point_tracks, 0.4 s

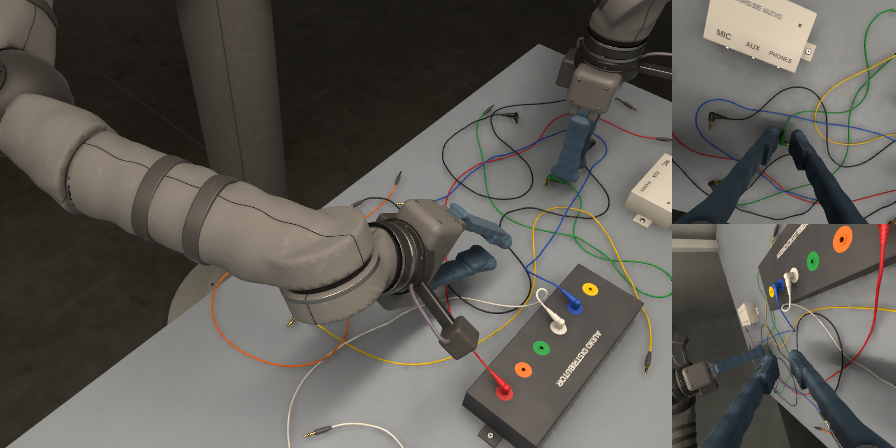R 164 25 671, 69 -2 72, -43 79 43, 14. L 306 -79 810, 1 67 74, -54 63 -56, 14. Camera 594, 0 -66 -75
0: (421.2, 252.7, 0.584)
1: (494.9, 233.9, 0.663)
2: (478.2, 258.2, 0.678)
10: (596.6, 86.0, 0.721)
11: (564.7, 170.1, 0.801)
12: (573.3, 155.1, 0.820)

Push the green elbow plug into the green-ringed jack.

0: (421.3, 252.7, 0.584)
1: (495.0, 233.9, 0.663)
2: (478.2, 258.2, 0.678)
10: (587.8, 96.4, 0.736)
11: (557.3, 177.9, 0.816)
12: (565.9, 163.1, 0.835)
